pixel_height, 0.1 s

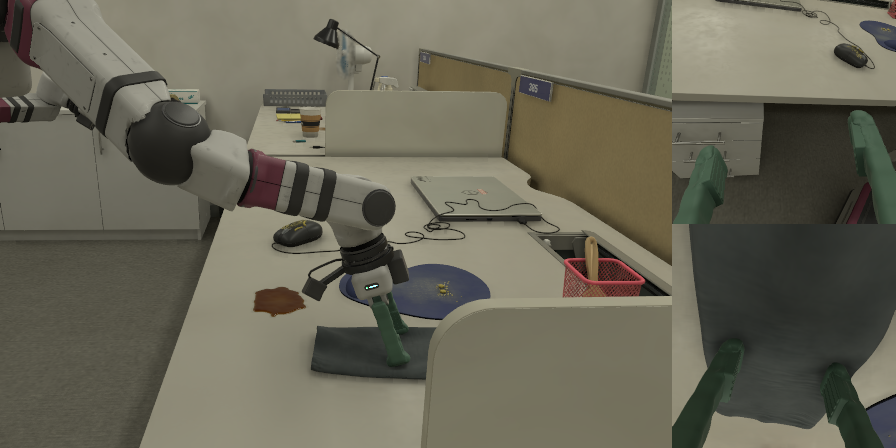R 91 414 727, 35 94 -3, 9 0 100, 66. L -486 262 1424, 86 50 -9, 11 -36 -93, 100. Camera 435, 1 32 95, 100 -2 0

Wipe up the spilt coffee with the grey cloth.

R395338022500500500499 L131132173
